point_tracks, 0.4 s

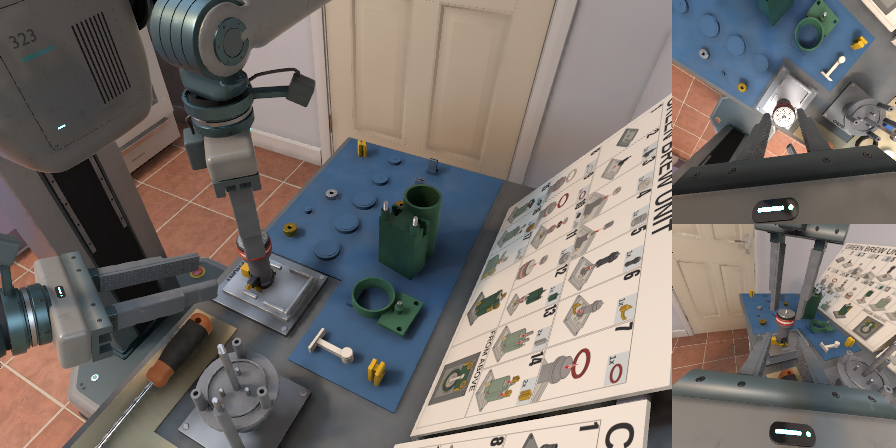R -175 66 591, 78 -16 61, 58 55 -60, 46. L -109 12 606, 4 72 70, 25 67 -70, 49. Camera 538, -4 -72 -70
0: (93.0, 300.2, 0.518)
1: (186.5, 260.1, 0.611)
2: (207.6, 292.1, 0.572)
10: (232.1, 156.3, 0.523)
11: (253.9, 250.8, 0.582)
12: (247.2, 214.5, 0.630)

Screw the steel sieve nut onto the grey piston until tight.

0: (93.0, 300.1, 0.519)
1: (186.5, 260.0, 0.611)
2: (207.6, 292.0, 0.572)
10: (233.3, 136.4, 0.513)
11: (257.2, 234.1, 0.573)
12: (246.6, 199.3, 0.620)
